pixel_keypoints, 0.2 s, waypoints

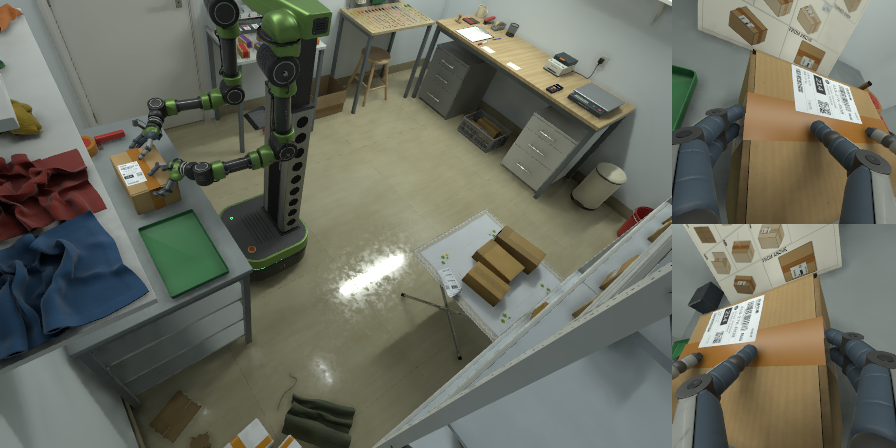R -867 -303 1619, -49 87 -8, -71 -34 62, 75, tips 0 -38 145, 12 51 146, -12 57 146. L -756 -175 1542, -89 40 21, -37 -91 15, 74, tips 0 38 145, 12 -50 146, -12 -55 146. Base. Camera 1333, 16 -61 -77

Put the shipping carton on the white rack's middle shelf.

R313346471302384473295378468t500502500i500486500m500485501 L339401470312407471318434471t500499500i500512500m500514501 B500500500
